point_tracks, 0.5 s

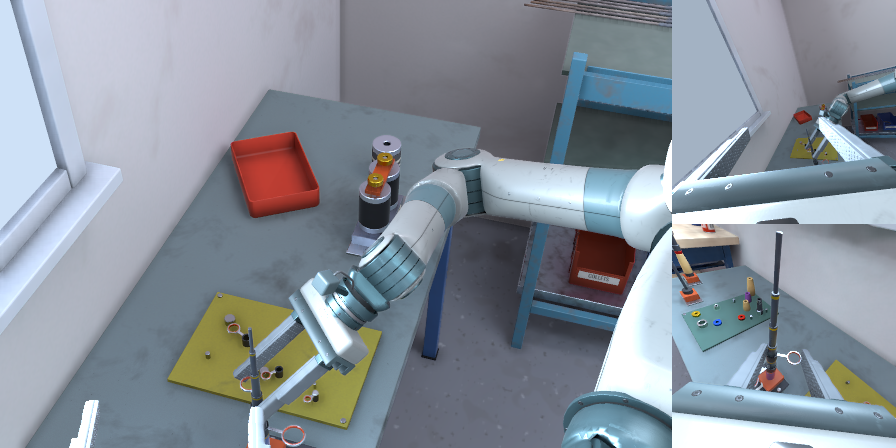R -113 230 1165, -73 67 16, -41 -61 68, 62. L -138 171 729, -10 -53 84, 98 8 17, 128. Base. Camera 1097, 0 -74 -67
0: (315.7, 334.3, 1.145)
1: (263.2, 413.7, 1.137)
2: (242.5, 369.1, 1.192)
10: (164.0, 540.6, 0.628)
11: (259.7, 425.5, 0.741)
12: (84.8, 418.9, 0.717)
base: (0.000, 0.000, 0.000)

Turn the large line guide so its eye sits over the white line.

0: (312.0, 336.3, 1.142)
1: (261.0, 420.0, 1.129)
2: (236.7, 366.8, 1.195)
10: (164.0, 541.2, 0.628)
11: (259.7, 426.0, 0.741)
12: (84.8, 419.4, 0.717)
